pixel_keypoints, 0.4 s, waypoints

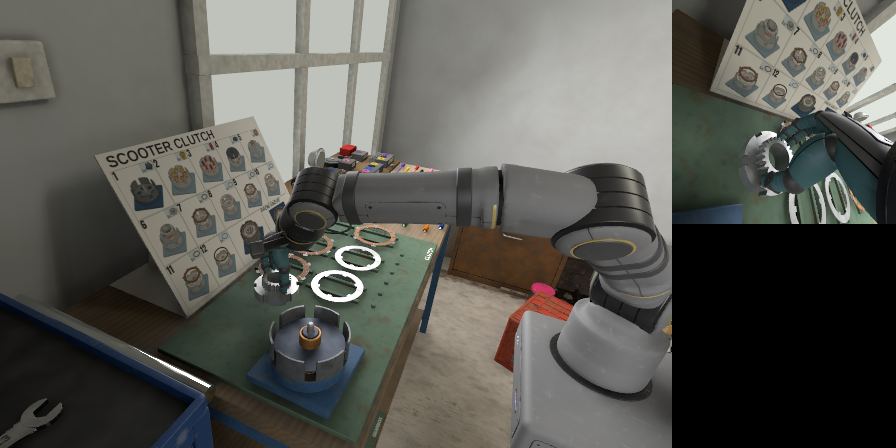R -100 92 629, -7 89 45, -48 -43 77, 42, tips 12 12 104, 21 66 105, 5 67 105. Base. Camera 1279, 7 -89 -45

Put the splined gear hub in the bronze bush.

R472481292481607325457586299t502527493i498484497m500488497 B500500500
